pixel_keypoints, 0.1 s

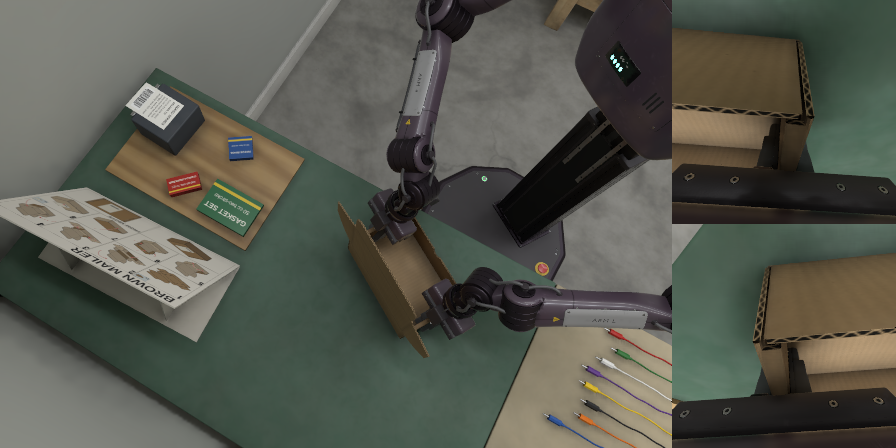R 85 27 1206, -39 46 80, 48 84 -25, 9. L 195 220 1148, -40 46 79, 48 84 -25, 9. Base. Camera 1974, 3 -30 -95

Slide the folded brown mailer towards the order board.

R557484503530514503534526504 L614623503586656504581642502 B501500500
